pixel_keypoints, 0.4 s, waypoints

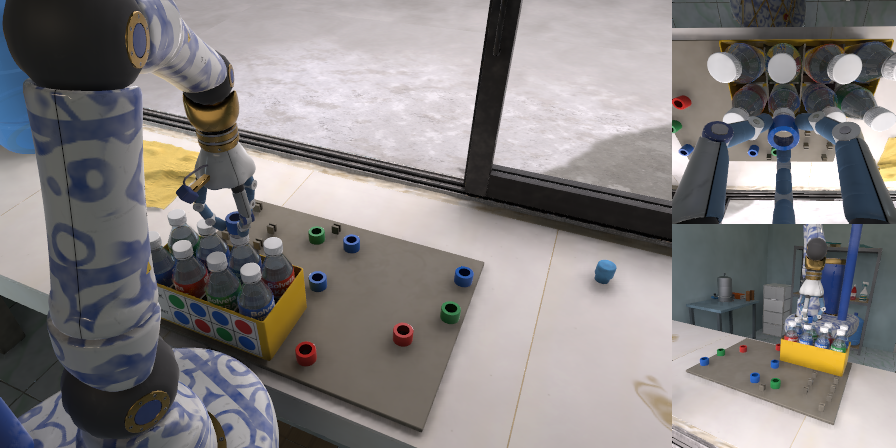R -165 -4 869, 4 78 63, -56 -50 66, 32, tips 0 -23 146, 20 11 146, -22 12 146. Base. Camera 748, -3 -78 -63

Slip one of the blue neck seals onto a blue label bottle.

R390422517407519522397502511t500507497i490496496m509493496 B500500500
